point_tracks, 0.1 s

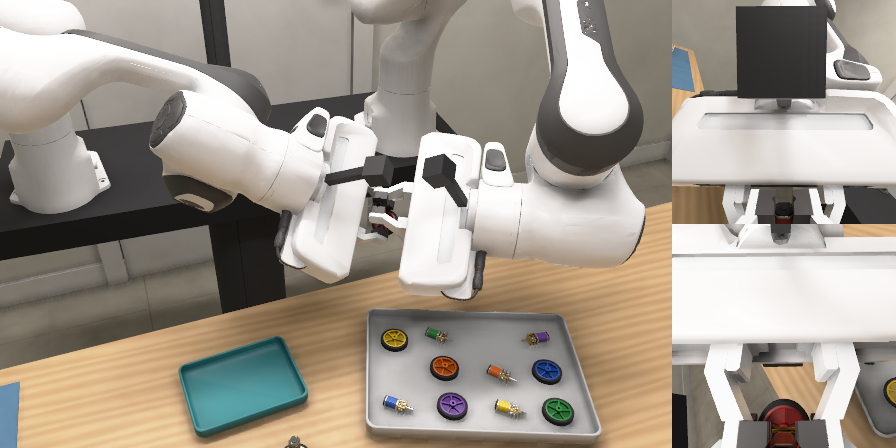R 55 -7 780, 85 38 38, -21 89 -42, 33. L 55 -21 750, -97 -12 19, 19 -89 42, 11. Camera 596, 0 -80 -60
0: (295.5, 178.5, 0.735)
1: (383.5, 198.9, 0.791)
2: (376.0, 236.5, 0.769)
10: (483.5, 217.0, 0.727)
11: (382.9, 193.8, 0.757)
12: (378.7, 216.3, 0.744)

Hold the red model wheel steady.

0: (295.4, 178.1, 0.734)
1: (381.1, 210.1, 0.784)
2: (378.3, 224.3, 0.776)
10: (483.8, 217.5, 0.728)
11: (382.5, 198.2, 0.756)
12: (379.8, 212.9, 0.747)
